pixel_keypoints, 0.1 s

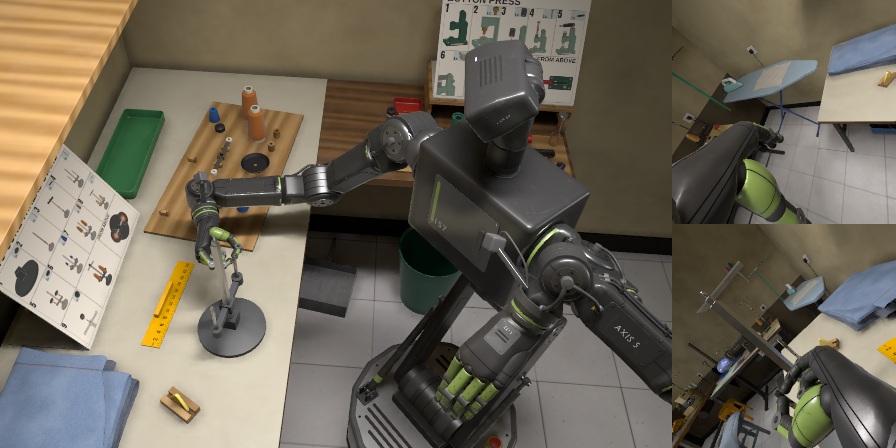R -223 85 1432, 82 51 -25, -56 63 -54, 0, tips 17 36 106, 19 54 108, 7 45 63, -11 42 56, -22 42 51. L 202 227 954, -2 65 76, 80 -45 41, 96, tips 15 12 123, 21 -106 124, 4 -106 125, -13 -107 122, -28 -104 102. Base. Camera 1311, 2 -66 -75

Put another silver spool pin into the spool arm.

R358518503403552504395564501t501505497i501495497m500500500r500500500l500500500 L650664500
